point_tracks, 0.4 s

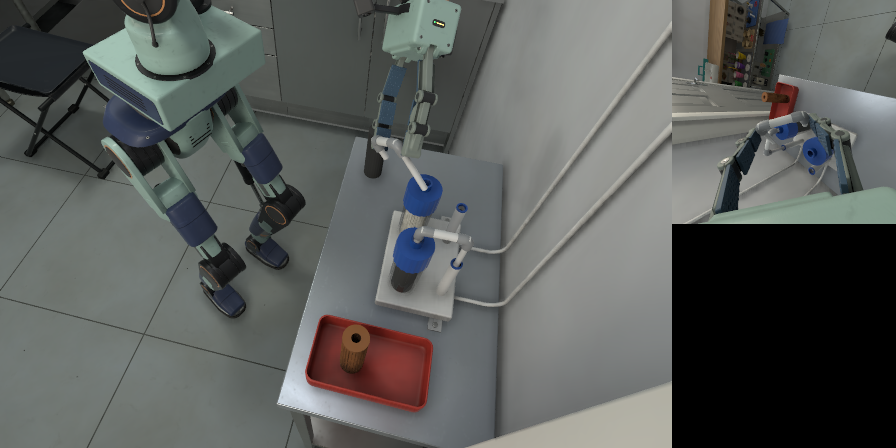R 87 -120 605, -18 96 21, -34 -26 90, 83. Base. Camera 709, 2 -54 -84
0: (413.2, 53.1, 0.580)
1: (413.3, 143.0, 0.559)
2: (379.5, 137.3, 0.652)
base: (0.000, 0.000, 0.000)

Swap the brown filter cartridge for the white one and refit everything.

0: (457.4, 32.5, 0.566)
1: (470.5, 127.0, 0.566)
2: (406.1, 117.8, 0.609)
